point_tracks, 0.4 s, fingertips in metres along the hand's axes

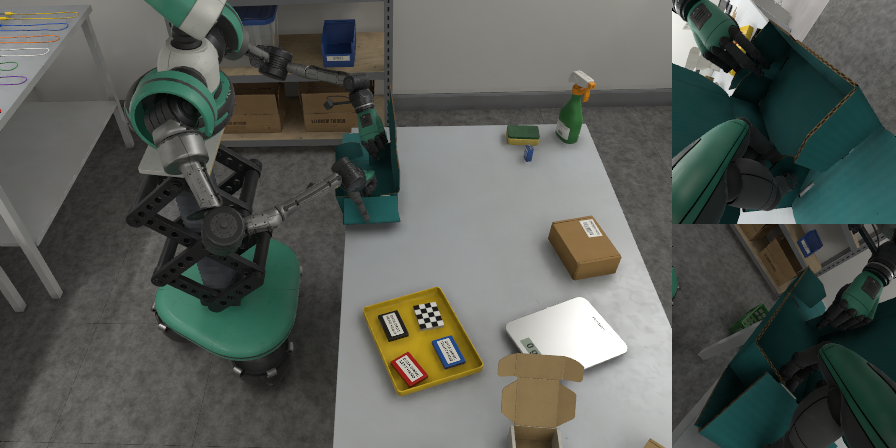R 79 -56 1661, 36 68 64, -3 -68 73, 66, tips 14 -10 123, 24 70 125, 6 72 125, -10 40 66, -21 39 60. L 123 -210 1830, 40 66 64, 2 -70 71, 0, tips 17 -44 123, 16 -55 126, 6 -45 62, -10 -43 56, -22 -42 51. Base. Camera 1917, -6 -72 -70
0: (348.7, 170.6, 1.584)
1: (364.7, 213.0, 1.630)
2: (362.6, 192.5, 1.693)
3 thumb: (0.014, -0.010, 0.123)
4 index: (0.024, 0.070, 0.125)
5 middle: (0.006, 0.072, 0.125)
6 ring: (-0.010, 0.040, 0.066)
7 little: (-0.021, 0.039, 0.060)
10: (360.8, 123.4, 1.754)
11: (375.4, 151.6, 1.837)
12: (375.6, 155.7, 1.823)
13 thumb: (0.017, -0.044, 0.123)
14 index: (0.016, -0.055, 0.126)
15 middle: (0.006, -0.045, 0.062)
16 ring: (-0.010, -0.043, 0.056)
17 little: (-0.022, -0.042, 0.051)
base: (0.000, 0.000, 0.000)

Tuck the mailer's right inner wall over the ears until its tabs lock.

0: (348.4, 172.1, 1.590)
1: (364.0, 211.3, 1.646)
2: (362.4, 195.9, 1.692)
3 thumb: (0.015, -0.004, 0.124)
4 index: (0.024, 0.062, 0.125)
5 middle: (0.007, 0.063, 0.126)
10: (360.8, 124.1, 1.754)
11: (375.2, 152.4, 1.838)
12: (375.4, 156.5, 1.824)
13 thumb: (0.017, -0.079, 0.102)
14 index: (0.025, -0.016, 0.102)
